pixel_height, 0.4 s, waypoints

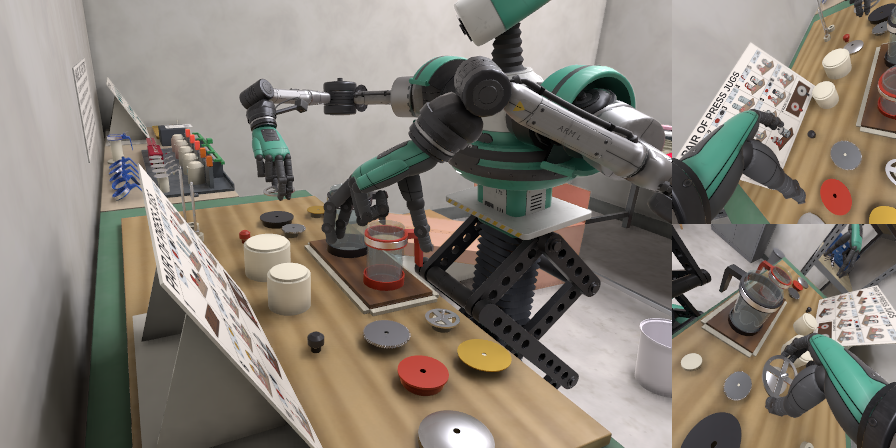R -123 322 1052, 1 100 0, 40 0 -92, 66, tips 16 6 124, 21 87 126, 4 87 126, -10 40 66, -21 39 60. L 61 242 582, 0 100 0, 96 0 -29, 96, tips 12 13 123, 21 -104 124, 4 -110 125, -10 -43 56, -22 -42 51. Base. Camera 466, 0 36 93, 100 -1 0

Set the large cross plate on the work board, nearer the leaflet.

R261204136500500501485t500507500i500499500m500496500r500499500l500500500 L379236225t500500500i500500501m500500500r500500500l501501500 B500500500
